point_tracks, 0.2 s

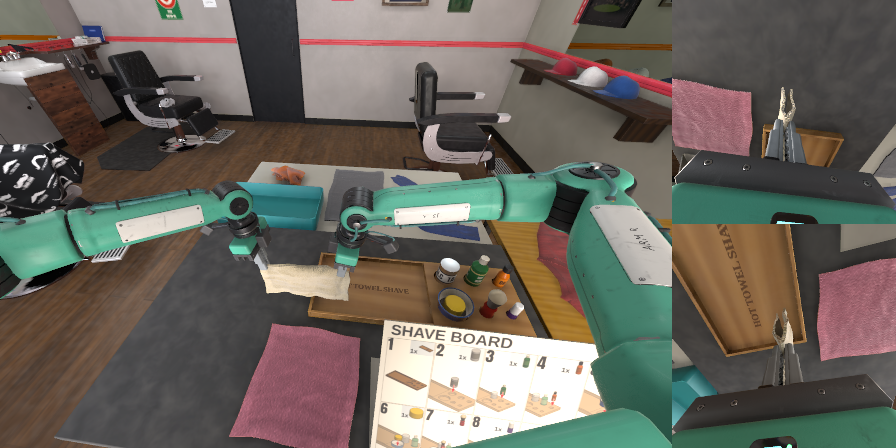R 15 120 660, -15 72 68, -16 66 -73, 4. L -193 107 688, 16 77 62, 17 -64 75, 4. Base. Head -9 41. Camera 696, 0 -75 -66
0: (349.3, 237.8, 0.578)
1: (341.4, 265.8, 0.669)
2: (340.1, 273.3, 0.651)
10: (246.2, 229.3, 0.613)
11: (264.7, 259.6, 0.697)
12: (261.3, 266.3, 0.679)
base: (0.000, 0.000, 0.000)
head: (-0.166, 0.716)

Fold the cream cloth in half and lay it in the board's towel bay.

0: (366.0, 230.1, 0.596)
1: (356.0, 258.9, 0.685)
2: (355.3, 265.2, 0.669)
10: (264.8, 222.6, 0.630)
11: (280.5, 252.9, 0.713)
12: (278.0, 258.7, 0.697)
head: (-0.165, 0.716)
